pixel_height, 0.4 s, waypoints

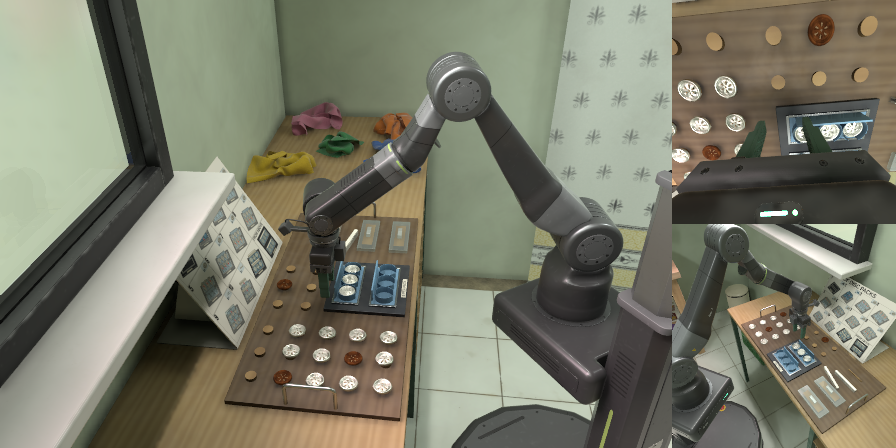R -61 854 1093, 0 100 0, 16 0 99, 52. Base. Camera 938, -3 53 84, 100 5 0

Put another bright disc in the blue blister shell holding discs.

R300310068500500500500 B500500500
